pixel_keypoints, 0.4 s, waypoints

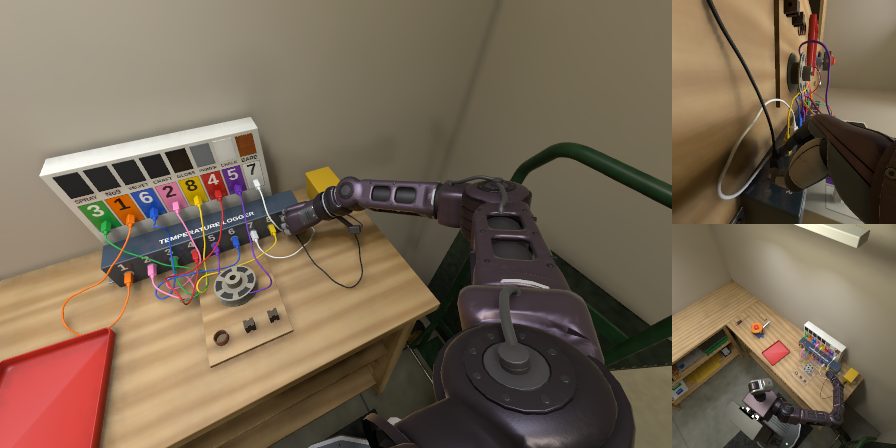R -111 4 704, -44 7 90, -79 44 -42, 10, tips 13 23 104, 13 55 106, 5 36 61, -8 34 54, -19 34 48. Base. Head -37 46. Camera 551, 0 -69 -72

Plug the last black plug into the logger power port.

R470505480460505486453510492t500500500i500500499m500501501r500500501l501499501 B500500500
